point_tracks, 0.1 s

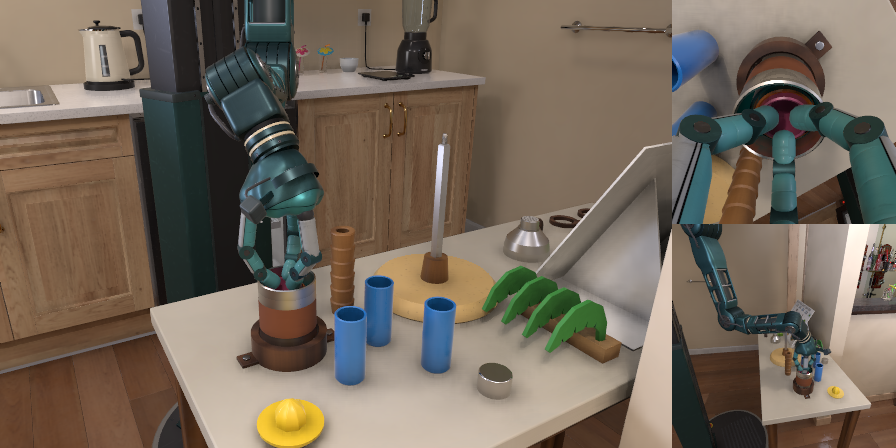R -64 65 695, 0 93 36, -72 -26 65, 11, tips 0 -14 152, 12 7 152, -12 7 152. Base. Camera 1202, 0 -93 -37
0: (281.0, 183.2, 0.651)
1: (292.5, 278.5, 0.685)
2: (276.1, 270.7, 0.705)
3: (0.000, -0.014, 0.152)
4: (0.012, 0.007, 0.152)
5: (-0.012, 0.007, 0.152)
base: (0.000, 0.000, 0.000)

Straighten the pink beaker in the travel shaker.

0: (283.3, 183.8, 0.649)
1: (295.4, 279.6, 0.682)
2: (277.6, 271.2, 0.704)
4: (0.013, 0.008, 0.152)
5: (-0.015, 0.008, 0.154)
base: (0.000, 0.000, -0.001)
